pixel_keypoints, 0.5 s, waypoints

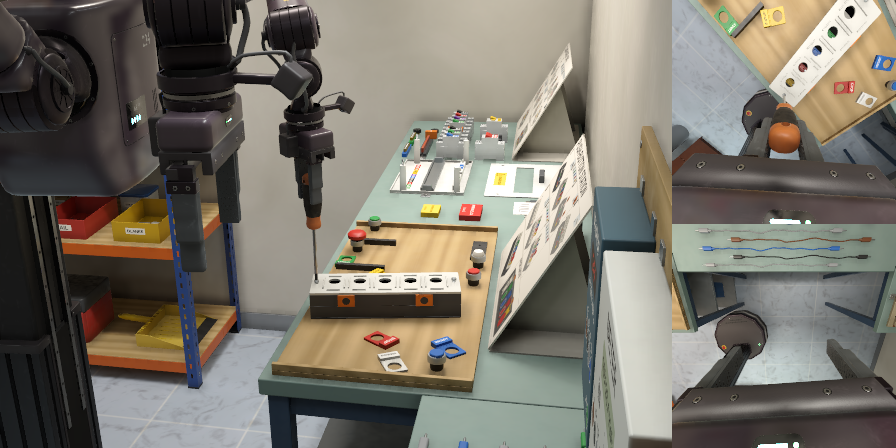R -115 8 796, 4 93 36, -14 36 -92, 110. L -46 -53 1494, 5 93 36, 52 28 -80, 31. Base. Camera 711, -4 -93 -35

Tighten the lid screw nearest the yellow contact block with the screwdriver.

R365321501395475500356551501 L470356505466461507480451501 B500501500
